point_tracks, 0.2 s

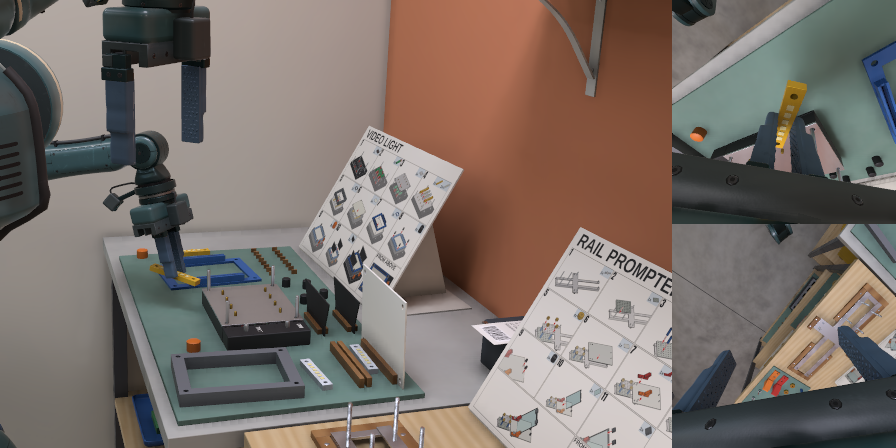R -164 -78 881, -4 96 27, 37 -24 90, 110. L -277 77 1627, 20 96 18, 42 -25 87, 15. Base. Camera 620, 4 -96 -28
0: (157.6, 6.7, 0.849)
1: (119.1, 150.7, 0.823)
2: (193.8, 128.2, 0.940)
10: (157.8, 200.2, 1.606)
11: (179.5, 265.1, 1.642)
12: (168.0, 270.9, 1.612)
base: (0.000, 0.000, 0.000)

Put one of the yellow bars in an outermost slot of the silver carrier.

0: (157.8, 6.8, 0.849)
1: (119.3, 150.8, 0.823)
2: (194.0, 128.3, 0.940)
10: (172.8, 206.5, 1.573)
11: (194.0, 272.3, 1.609)
12: (189.2, 276.2, 1.590)
